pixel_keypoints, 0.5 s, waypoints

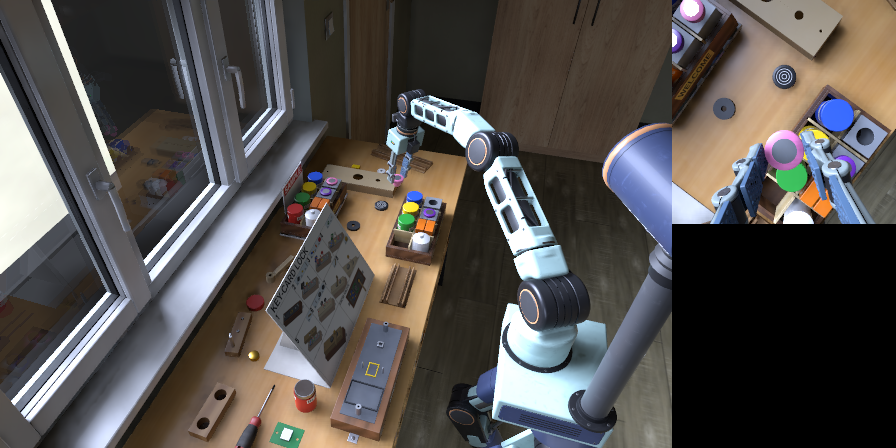R 201 -163 1674, -6 64 76, 84 -38 38, 40. Base. Camera 1214, -3 -75 -66

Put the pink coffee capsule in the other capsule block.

R604401543591444544604437539 B500500500
